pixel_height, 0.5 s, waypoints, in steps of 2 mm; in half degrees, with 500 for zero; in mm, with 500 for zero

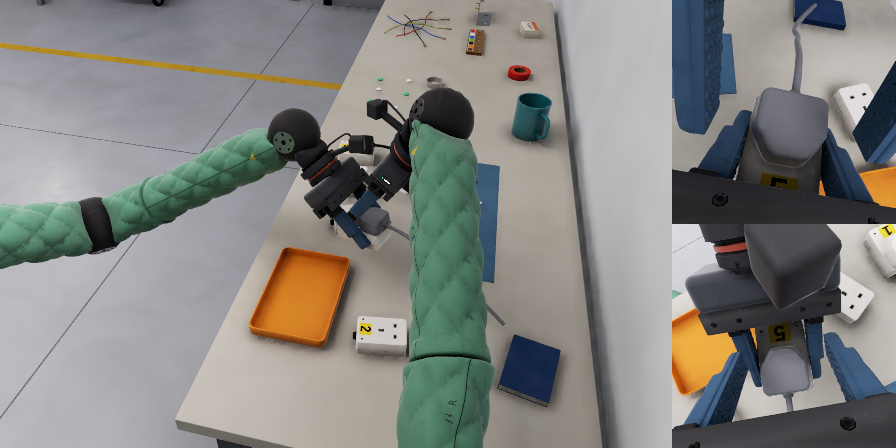R 61 589 762, -42 86 29, 51 -4 86, 68. L 68 655 752, 64 65 -41, -54 0 -84, 54. Camera 1613, 1 65 76, 100 -1 0

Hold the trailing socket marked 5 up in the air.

R384167545500500500500 L404270458492515488490
